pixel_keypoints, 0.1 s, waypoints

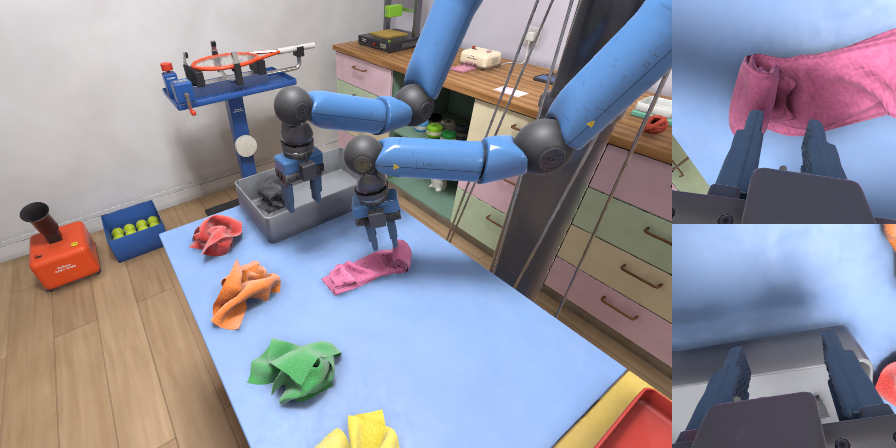R -76 -54 852, 3 79 62, -83 36 -42, 60. L 110 39 830, 26 76 59, -96 17 20, 34. Base. Camera 607, -3 -79 -62

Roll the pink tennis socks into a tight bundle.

R462395500481455500451473500 L548457490537524491564521497 B500500500
